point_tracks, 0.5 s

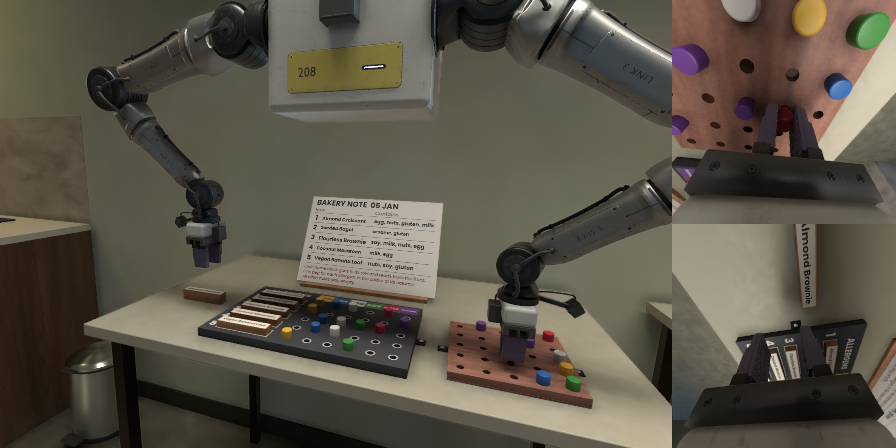R -335 95 931, -2 99 16, 32 -15 94, 39. L 337 243 681, -1 99 17, -32 15 -93, 19. Camera 372, 2 -99 -16
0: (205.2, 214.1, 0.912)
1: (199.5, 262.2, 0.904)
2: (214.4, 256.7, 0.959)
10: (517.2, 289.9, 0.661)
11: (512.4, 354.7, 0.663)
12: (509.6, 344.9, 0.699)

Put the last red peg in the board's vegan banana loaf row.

0: (205.4, 214.0, 0.912)
1: (199.7, 262.2, 0.904)
2: (214.6, 256.6, 0.959)
10: (479.8, 266.8, 0.661)
11: (475.0, 330.6, 0.667)
12: (474.3, 324.0, 0.695)
